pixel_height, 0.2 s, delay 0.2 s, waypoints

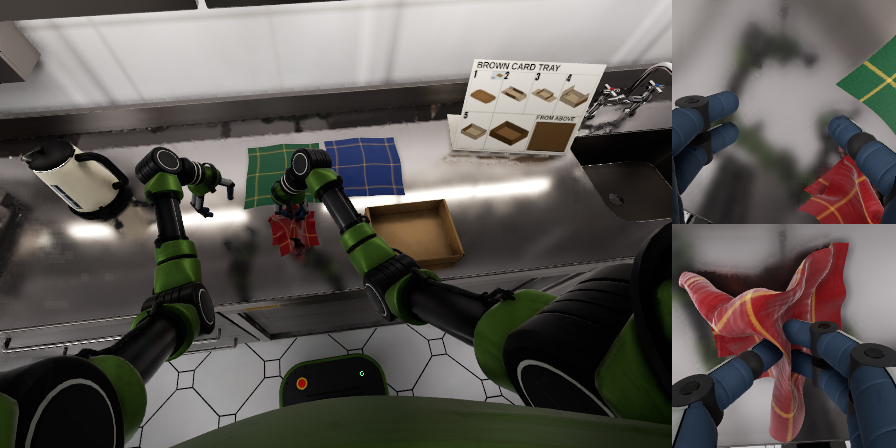R -126 788 463, 1 100 0, 99 -1 13, 0, tips 0 -8 145, 12 7 147, -12 8 147. L -351 771 494, 0 100 -1, 73 0 69, 60, tips 0 39 146, 12 -38 147, -12 -38 147. Base. Camera 873, 0 88 48, 100 0 0

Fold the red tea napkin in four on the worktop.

R289207133500501500500t500531480i500475487m500475486 L218203102500499500501t500500500i500499500m500500500 B500500500
